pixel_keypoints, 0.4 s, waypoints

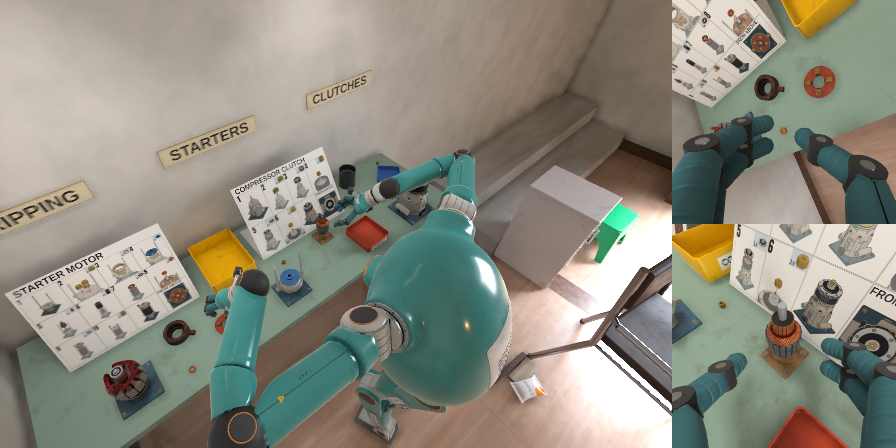R 9 -33 1334, -76 38 53, 9 -74 67, 68, tips 0 -44 146, 12 42 147, -12 42 147. L -311 235 937, -54 42 73, 84 26 48, 19, tips 0 19 145, 12 -17 146, -12 -17 146. Base. Camera 1087, 0 -68 -73

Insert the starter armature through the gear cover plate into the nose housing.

R510481535485513532488486535t500500500i500501500m500500500 L400610500t500500500i500500500m500500500 B500500500
